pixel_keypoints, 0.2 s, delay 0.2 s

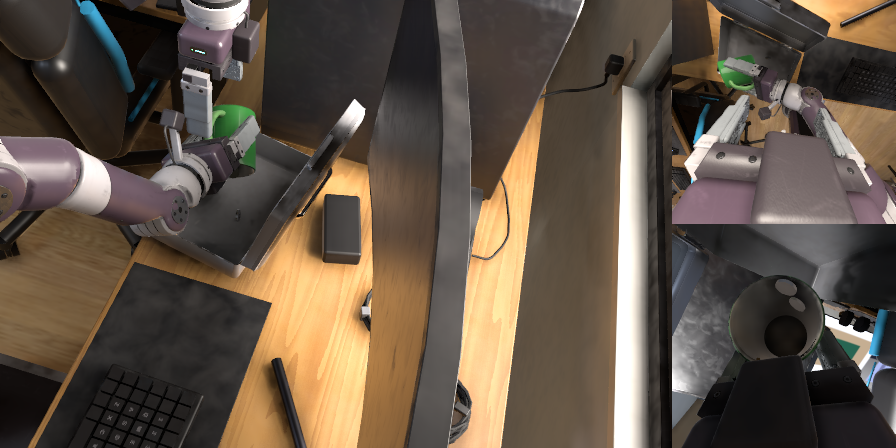R -169 -143 1112, 29 -57 77, -90 11 42, 78. L -144 -153 860, -13 59 80, -26 76 -60, 94. Camera 1695, 13 -59 -80

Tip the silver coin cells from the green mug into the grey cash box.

R363427502428372504379363494 L379186500362357500396265500
